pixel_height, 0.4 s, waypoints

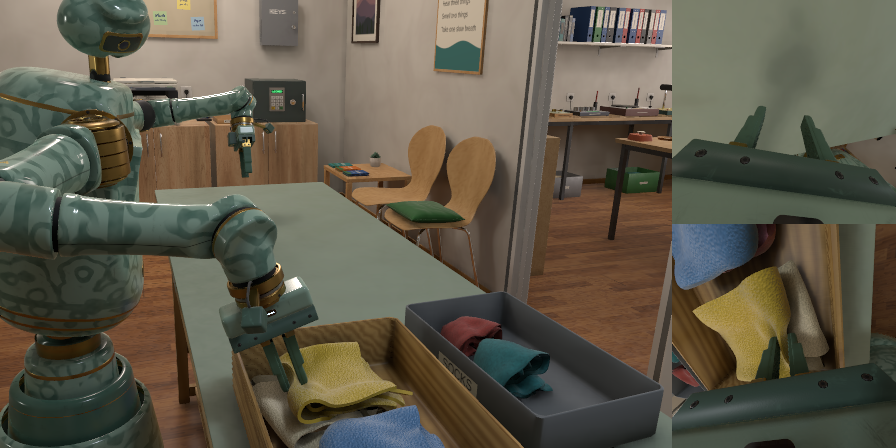R -48 409 699, 31 95 6, -91 31 -27, 13. L -251 339 1717, 13 91 -38, 29 -40 -87, 50. Base. Camera 469, 1 28 96, 100 -2 0

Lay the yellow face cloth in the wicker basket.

R291374062499500505519 L246170130
